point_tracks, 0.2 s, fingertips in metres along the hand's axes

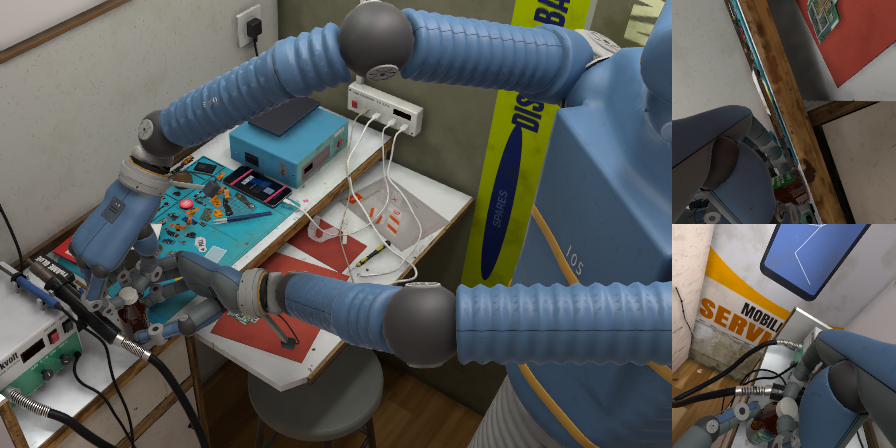R -376 134 1409, -3 74 67, -68 48 -55, 9, tips 26 50 175, 32 99 177, 11 69 108, -19 66 96. L -367 182 1459, -87 46 -15, 44 61 -66, 44, tips 25 -38 198, 37 -107 200, 7 -108 199, -22 -106 194. Camera 1240, 3 -74 -67
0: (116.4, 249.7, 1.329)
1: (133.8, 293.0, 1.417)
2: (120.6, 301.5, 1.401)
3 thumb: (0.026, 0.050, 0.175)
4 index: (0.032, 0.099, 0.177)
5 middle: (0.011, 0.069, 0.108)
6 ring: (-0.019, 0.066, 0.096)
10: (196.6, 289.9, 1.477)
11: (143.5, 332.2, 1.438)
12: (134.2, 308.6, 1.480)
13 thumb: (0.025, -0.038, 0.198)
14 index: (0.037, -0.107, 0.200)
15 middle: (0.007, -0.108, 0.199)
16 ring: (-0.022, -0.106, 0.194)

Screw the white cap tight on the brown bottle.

0: (116.5, 248.9, 1.330)
1: (132.3, 293.9, 1.415)
2: (122.4, 299.0, 1.406)
3 thumb: (0.033, 0.069, 0.168)
4 index: (0.035, 0.081, 0.169)
5 middle: (0.011, 0.070, 0.103)
6 ring: (-0.019, 0.067, 0.092)
10: (196.4, 289.8, 1.477)
11: (142.4, 329.5, 1.442)
12: (135.1, 311.3, 1.475)
13 thumb: (0.028, -0.071, 0.189)
14 index: (0.037, -0.087, 0.194)
15 middle: (0.007, -0.100, 0.197)
16 ring: (-0.021, -0.101, 0.193)
